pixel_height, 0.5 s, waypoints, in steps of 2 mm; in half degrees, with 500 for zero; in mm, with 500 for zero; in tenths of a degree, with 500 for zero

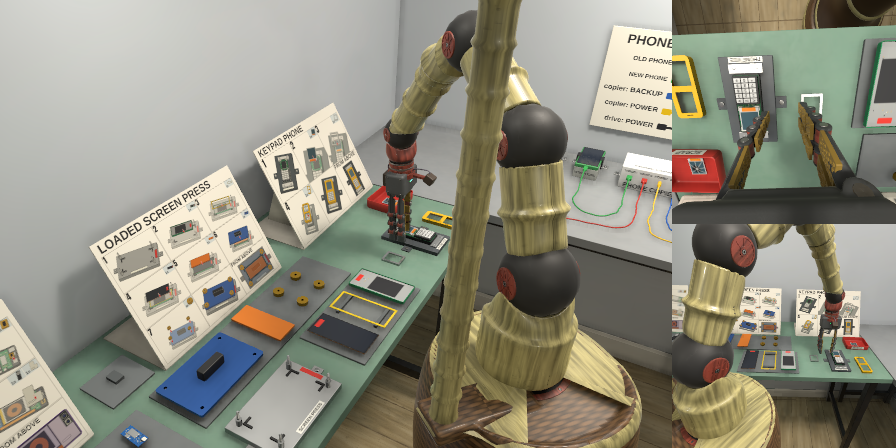R 176 832 1309, 6 100 -3, -50 1 -87, 47. Base. Camera 1749, 0 53 85, 100 0 0

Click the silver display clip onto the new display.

R393247444503500507507 B500500500
